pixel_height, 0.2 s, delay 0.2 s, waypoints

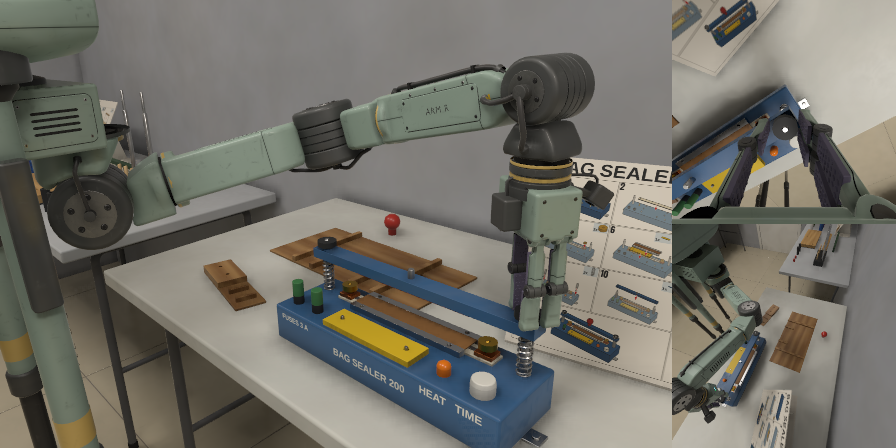R 213 307 562, 0 100 0, 18 0 -98, 36. Base. Camera 462, -1 33 94, 100 4 0

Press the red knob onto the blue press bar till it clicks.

R527284176500499500499 B500500500
